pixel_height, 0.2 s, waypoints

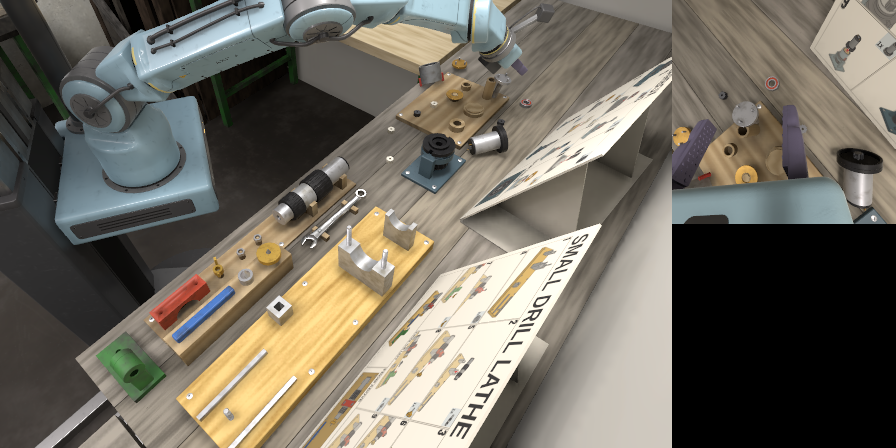R 373 503 809, 71 67 22, 30 -1 -95, 72. Base. Camera 636, -2 78 62, 100 2 0

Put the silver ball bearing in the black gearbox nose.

R522069132500500499500 B500500500
